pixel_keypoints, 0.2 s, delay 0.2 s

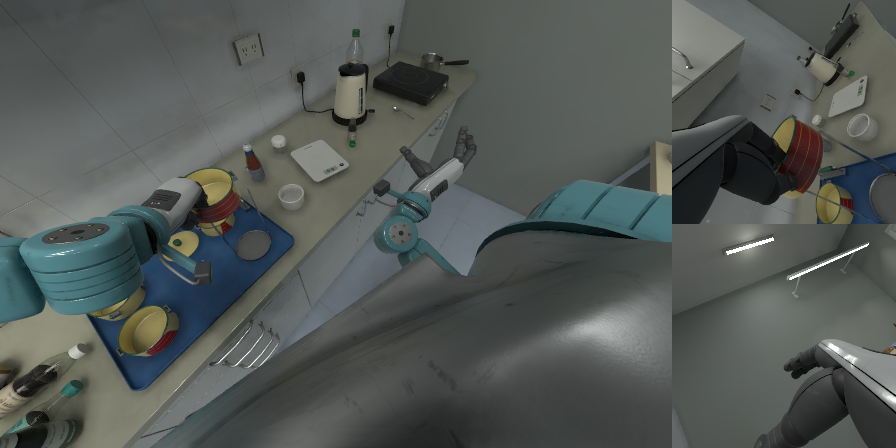R 204 -171 472, 2 -86 51, 92 -18 -35, 96, tips 15 -12 123, 21 106 124, 4 106 125. L -261 -18 425, -26 22 94, -8 97 -25, 0, tips 14 -42 123, 21 -53 125, 3 -55 125. Base. Head -34 56. Camera 1496, 0 -56 -83

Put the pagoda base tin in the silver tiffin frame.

R608443500 L340465542370495541374481539t510457470i499530481m503520488 B500500500
